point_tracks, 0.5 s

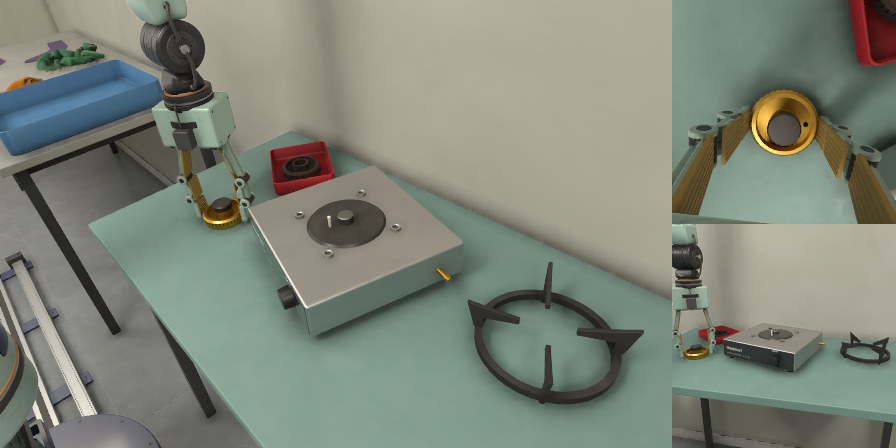R -241 -35 984, 10 79 60, 96 7 -26, 91. Camera 565, -11 -79 -60
0: (206.5, 156.8, 0.912)
1: (198.7, 204.9, 0.998)
2: (245.7, 207.8, 0.970)

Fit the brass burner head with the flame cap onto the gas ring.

0: (204.9, 151.0, 0.904)
1: (199.1, 200.0, 0.989)
2: (242.5, 202.8, 0.963)
